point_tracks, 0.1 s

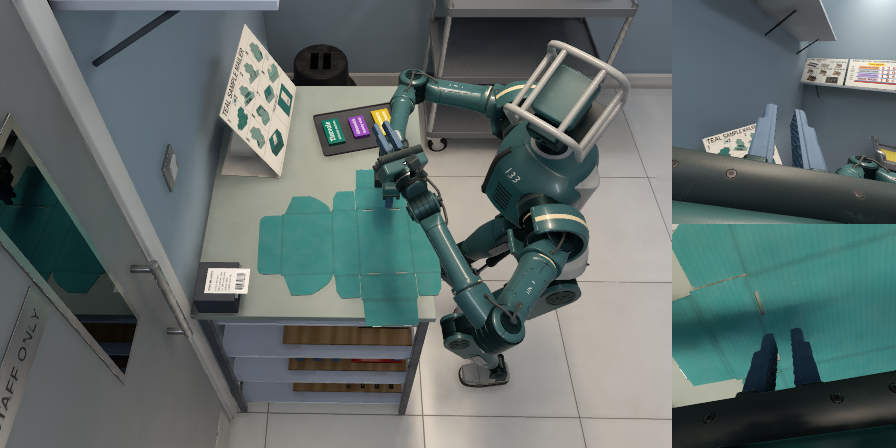R 153 -69 1707, 2 58 81, 0 81 -58, 16. L 104 -217 1336, -42 -87 27, 88 -32 36, 16. Base. Camera 1438, -1 -58 -82
0: (390.0, 172.6, 1.609)
1: (387.3, 194.7, 1.717)
2: (388.0, 204.4, 1.696)
10: (404.4, 172.1, 1.304)
11: (387.3, 125.6, 1.342)
12: (373.9, 129.7, 1.329)
base: (0.000, 0.000, 0.000)

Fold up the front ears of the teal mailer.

0: (390.0, 172.6, 1.609)
1: (387.3, 194.6, 1.717)
2: (387.9, 204.3, 1.696)
10: (396.6, 187.1, 1.336)
11: (375.8, 148.9, 1.398)
12: (363.6, 151.5, 1.379)
